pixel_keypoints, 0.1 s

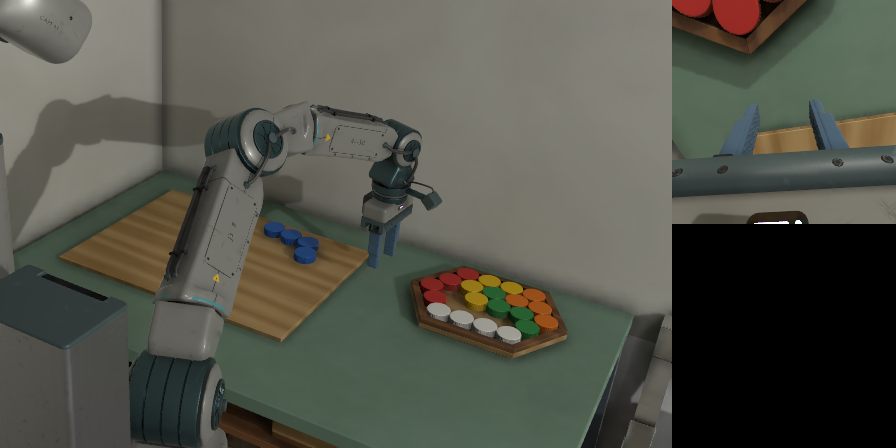R 85 57 1708, -9 88 46, -53 35 -78, 50. Base. Camera 901, 8 -88 -46

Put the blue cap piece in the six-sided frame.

R528442518531518516511537517 B500500500
